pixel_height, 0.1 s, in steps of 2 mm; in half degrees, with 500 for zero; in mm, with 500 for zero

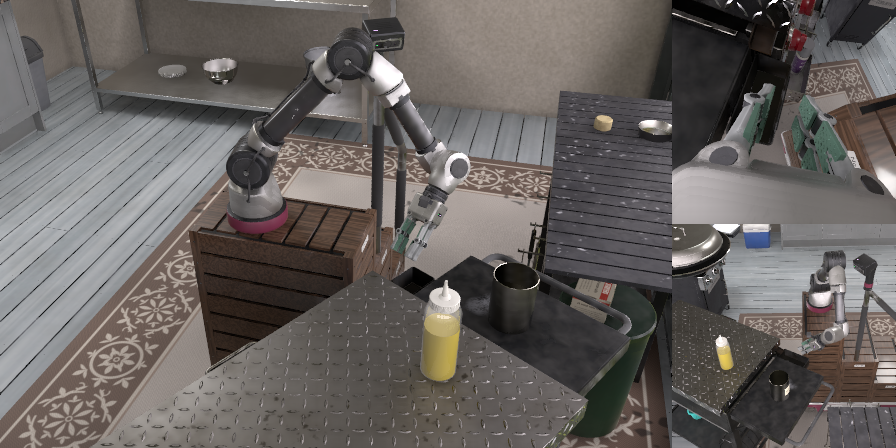R 166 1025 1413, -49 72 -49, -70 0 71, 35. Camera 1948, -1 56 83, 100 2 0

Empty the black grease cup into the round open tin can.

R405254452499502499500
